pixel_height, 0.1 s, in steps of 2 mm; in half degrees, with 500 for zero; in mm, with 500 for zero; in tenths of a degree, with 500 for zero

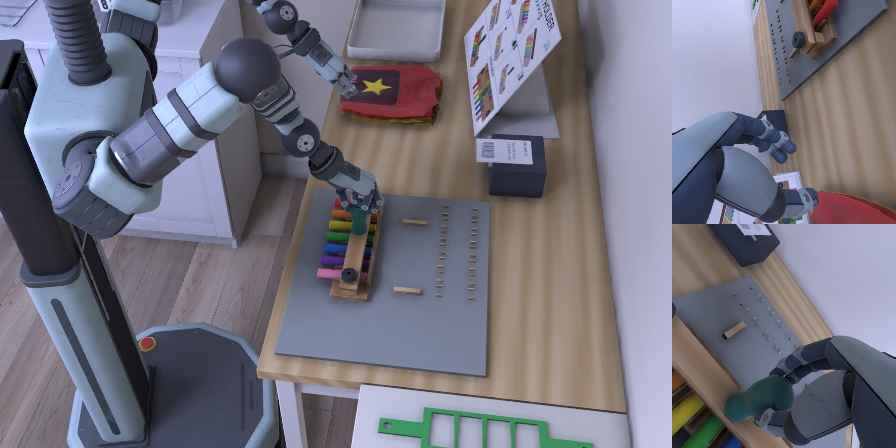R 7 1009 1038, 1 100 0, 100 -1 -9, 26, tips 11 19 104, 20 58 105, 6 58 105, -8 36 47. L -20 976 1376, 43 85 30, -58 0 82, 36, tips 13 -15 104, 20 -64 105, 5 -64 105, -8 -34 56. Base. Camera 1908, -3 71 70, 100 4 0

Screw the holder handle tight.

R358208448500505500485t504530489i498487496m498486495r500500500 L343087466500500500499t500500500i500500500m500500500r500500500
